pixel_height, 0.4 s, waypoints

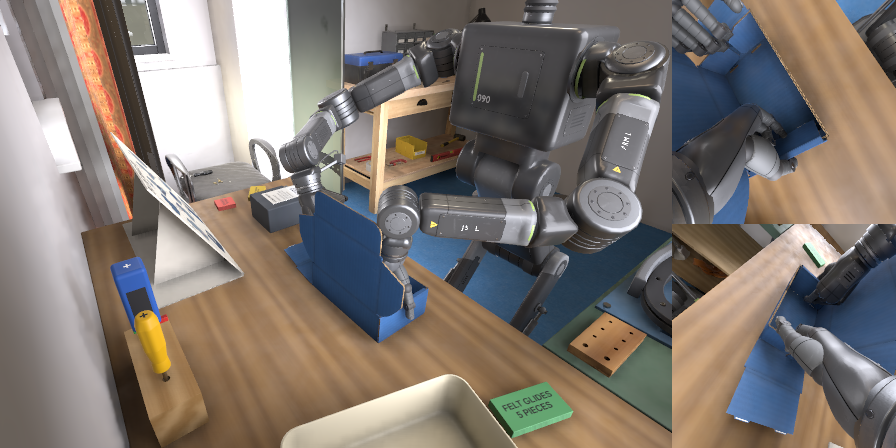R -24 502 748, -7 99 13, 56 14 -81, 0, tips 64 95 80, 23 80 105, 4 84 112, -13 78 106, -31 68 91. L 122 519 541, 35 85 -40, 57 -53 -63, 21, tips 14 -21 124, 15 -71 125, 7 -43 72, -10 -40 63, -21 -40 57. Base. Camera 553, 0 51 86, 100 0 0

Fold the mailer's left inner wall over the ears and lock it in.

R325247040505500501500t500501500i501500501m500500500r499501501l500500500 L397312029500500500496t501495499i501500500m500500500r500500500l500500500 B500500500
